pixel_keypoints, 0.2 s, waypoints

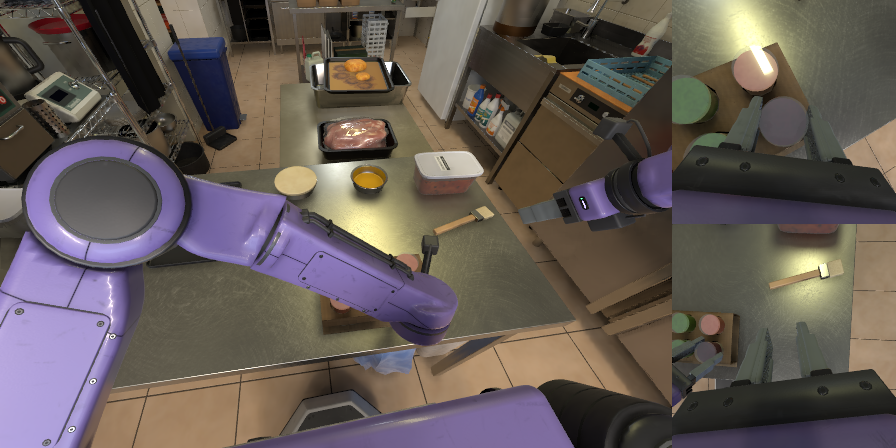R 361 -21 458, -17 18 97, 94 -26 21, 30. L 173 131 539, 29 10 95, 88 37 -30, 49. Base. Head -10 51. Camera 575, 0 -63 -77

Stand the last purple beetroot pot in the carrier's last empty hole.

R781451499 L579608517593604516565584512 B500500500
